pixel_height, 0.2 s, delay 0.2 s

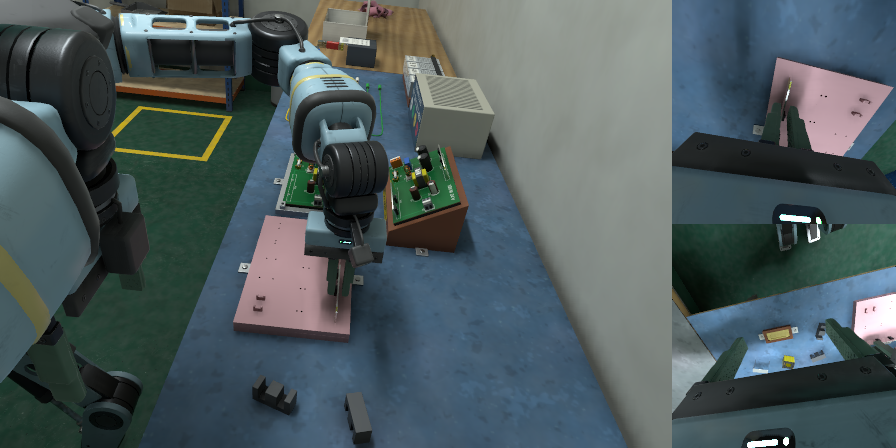R -168 324 274, 0 100 0, 5 0 100, 110. L 52 505 534, 0 100 0, -100 0 6, 11. Base. Camera 545, 6 59 81, 100 -9 0

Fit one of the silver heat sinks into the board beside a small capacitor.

R103325221 L337294021 B500500500
